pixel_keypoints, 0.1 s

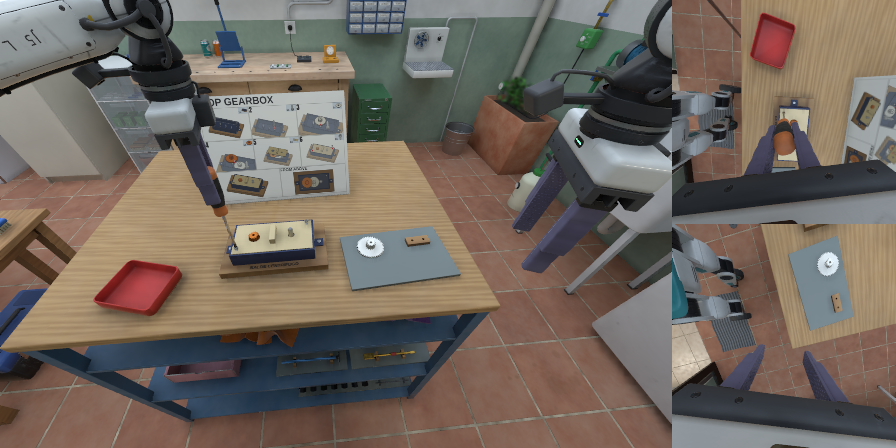R 282 26 373, 0 71 70, 31 -67 68, 71. L -227 -60 468, 0 72 70, -30 -67 68, 29. Camera 1369, 0 -71 -70

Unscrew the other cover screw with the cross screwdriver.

R746419501 L349356502373448477378455528
